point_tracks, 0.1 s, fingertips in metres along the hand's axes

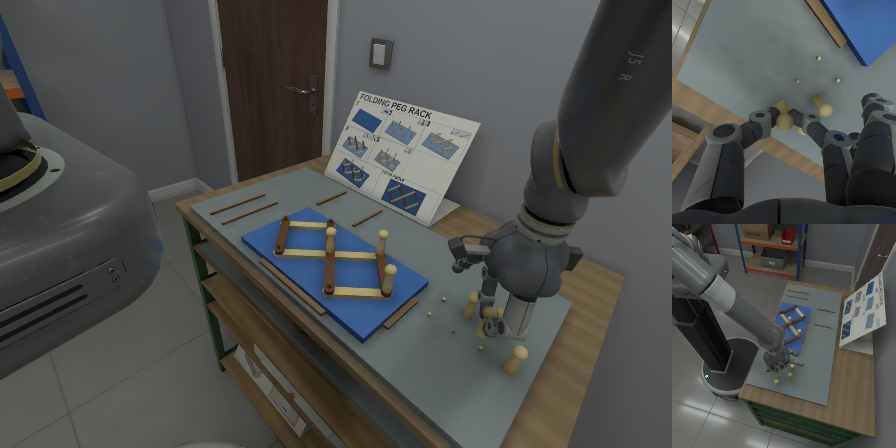R 245 147 512, -5 79 61, 11 -61 79, 7, tips 0 -16 175, 30 107 171, 0 14 177, -30 108 170. Base. Camera 493, 6 -83 -56
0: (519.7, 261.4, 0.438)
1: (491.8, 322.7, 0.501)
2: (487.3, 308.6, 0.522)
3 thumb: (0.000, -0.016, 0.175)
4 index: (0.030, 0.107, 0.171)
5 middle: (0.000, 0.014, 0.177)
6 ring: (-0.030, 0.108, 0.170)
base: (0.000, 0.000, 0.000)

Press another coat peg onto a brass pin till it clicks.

0: (501.8, 241.0, 0.432)
1: (475.3, 303.8, 0.498)
2: (473.4, 293.9, 0.514)
3 thumb: (0.000, 0.003, 0.166)
4 index: (0.030, 0.101, 0.174)
5 middle: (0.000, -0.016, 0.162)
6 ring: (-0.030, 0.101, 0.174)
base: (0.000, 0.000, -0.001)
